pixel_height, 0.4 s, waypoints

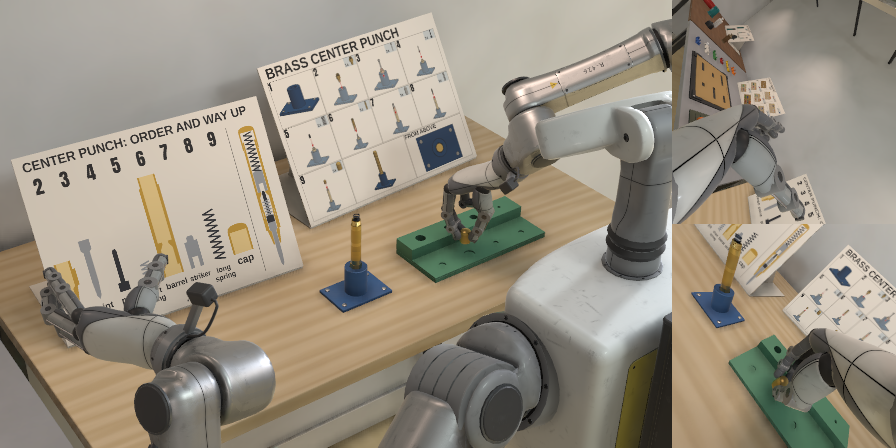R 215 1014 1568, 1 100 1, -82 0 57, 9, tips 16 37 134, 26 63 135, 6 63 135, -11 44 65. L -265 710 1021, -22 -7 97, 97 -12 21, 104, tips 9 10 133, 25 -112 135, 6 -113 135, -11 -113 131. Base. Camera 1072, 0 54 84, 100 1 0

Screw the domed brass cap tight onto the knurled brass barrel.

R430208125507474496491t500512496i498494498m500491496r500502496 L105270362 B500500500
